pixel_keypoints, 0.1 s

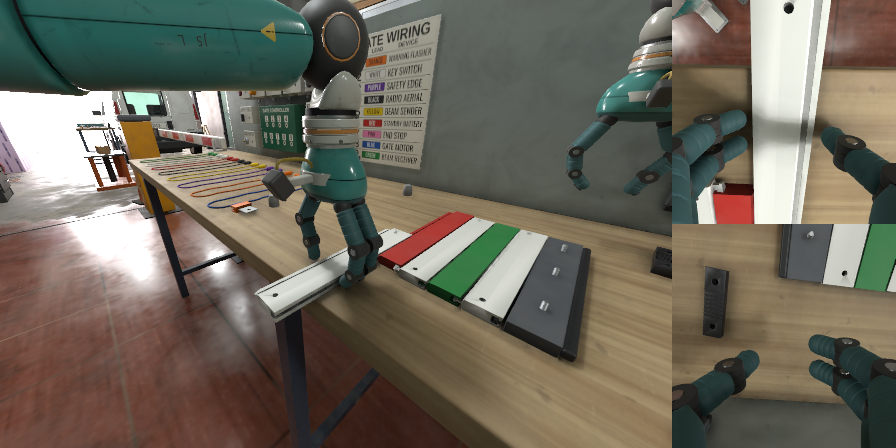R 424 -66 375, -1 92 40, -80 -25 55, 39, tips 0 -29 146, 12 27 146, -12 28 147. L -5 49 320, 0 92 40, -68 -29 67, 59, tips 0 39 145, 12 -38 146, -12 -38 146. Base. Head 0 24. Camera 1054, 0 -91 -41

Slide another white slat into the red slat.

R809305499798440496741430503t500500500i500500500m500500500 L455428377445556408486602378t500501500i500500500m500500500 B500500500 E499500
